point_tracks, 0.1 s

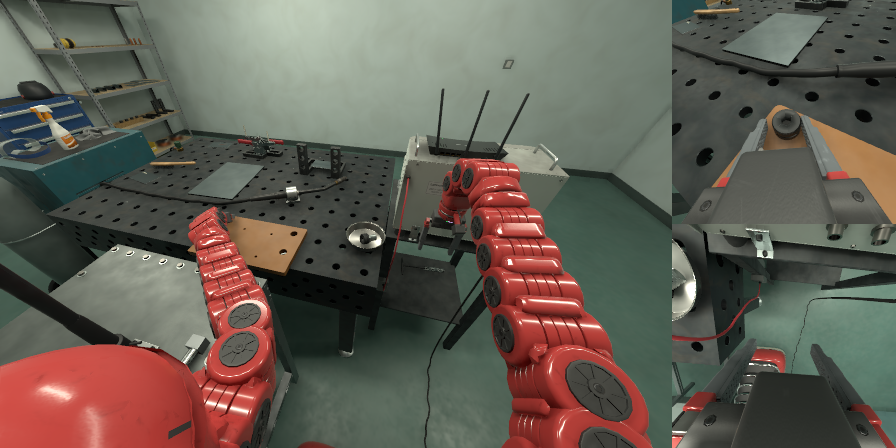R 315 78 711, 0 76 65, 97 17 -19, 80. L -460 -25 930, -28 -7 96, 94 -22 26, 48. Camera 632, 0 -76 -65
0: (446.7, 218.4, 0.633)
1: (417.9, 244.5, 0.721)
2: (451.1, 250.5, 0.702)
10: (217.8, 218.4, 0.815)
11: (233.0, 215.2, 0.939)
12: (215.4, 218.7, 0.921)

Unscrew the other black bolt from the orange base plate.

0: (447.2, 218.5, 0.632)
1: (418.3, 244.6, 0.721)
2: (451.5, 250.6, 0.702)
10: (210.1, 219.6, 0.811)
11: (233.1, 216.6, 0.931)
12: (216.3, 217.4, 0.928)
